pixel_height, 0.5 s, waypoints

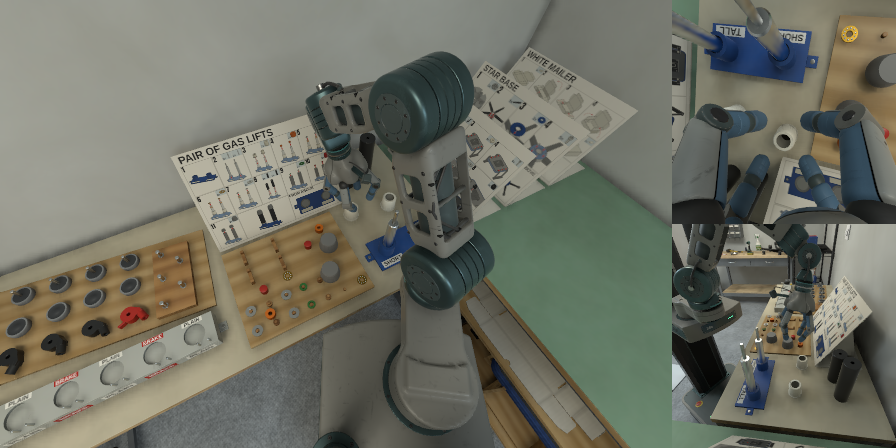R 52 634 506, 27 96 -5, -95 28 17, 58, tips 0 -39 158, 38 0 157, 0 39 157, -38 0 157. Base. Head 1 57. Camera 788, 0 84 55, 100 0 0

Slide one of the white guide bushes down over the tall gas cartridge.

R351195101508524529499i500500500m500500500r500500500 B500500500 E500500
